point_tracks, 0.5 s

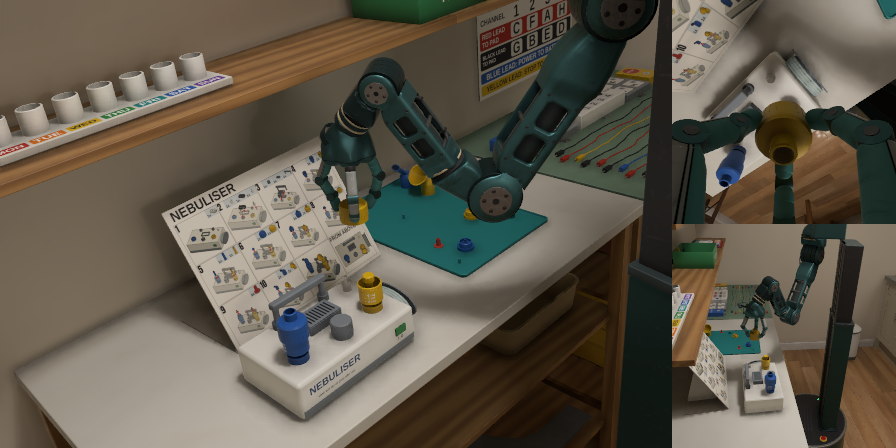R 31 -31 1268, 9 87 48, 88 16 -46, 45, tips 0 -31 152, 27 15 152, -27 15 152. Base. Camera 827, -13 -88 -47
0: (346.7, 142.9, 1.210)
1: (336.2, 202.9, 1.283)
2: (368.9, 208.2, 1.253)
3: (0.000, -0.031, 0.152)
4: (0.027, 0.015, 0.152)
5: (-0.027, 0.015, 0.152)
base: (0.000, 0.000, 0.000)

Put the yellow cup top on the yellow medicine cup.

0: (357.0, 191.5, 1.193)
1: (350.6, 252.6, 1.257)
2: (378.8, 253.1, 1.243)
3: (0.000, -0.022, 0.149)
4: (0.014, 0.008, 0.148)
5: (-0.014, 0.008, 0.148)
